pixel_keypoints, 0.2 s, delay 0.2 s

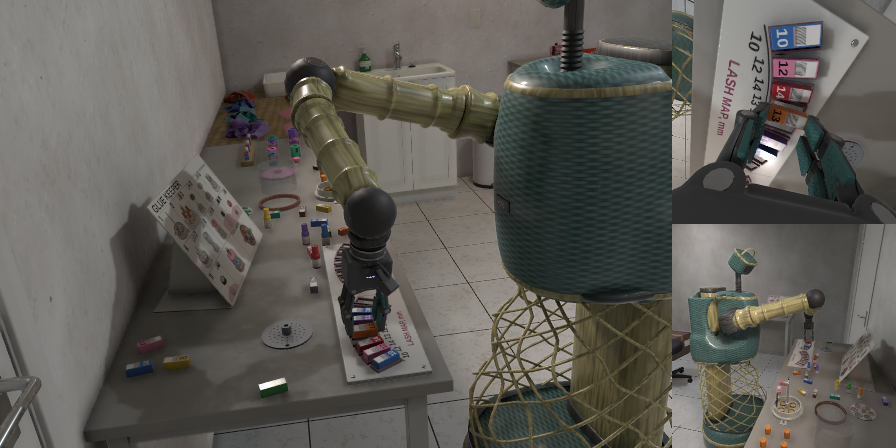R 51 176 1130, -3 84 54, -98 10 -20, 47. Base. Camera 1449, -9 -92 -38

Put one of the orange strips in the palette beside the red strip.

R528567504541640503510646504
